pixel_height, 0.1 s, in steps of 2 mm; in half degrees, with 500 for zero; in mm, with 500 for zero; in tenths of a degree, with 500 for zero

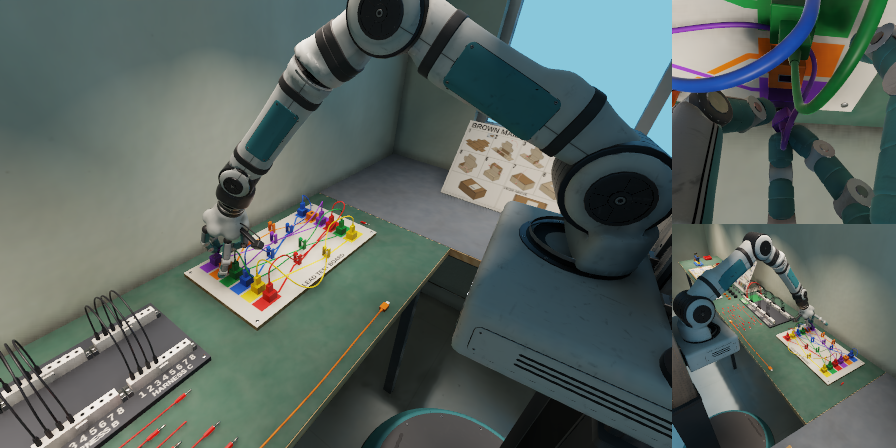R -262 533 700, -35 91 23, -94 -33 -12, 11, tips 0 -24 146, 74 -24 147, 7 7 147, -6 4 145, -112 -36 129. Base. Camera 1367, 4 54 84, 100 -7 0

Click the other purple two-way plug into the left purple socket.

R217246417500500500497t500500500i500500500m497498499r502501500l500500500
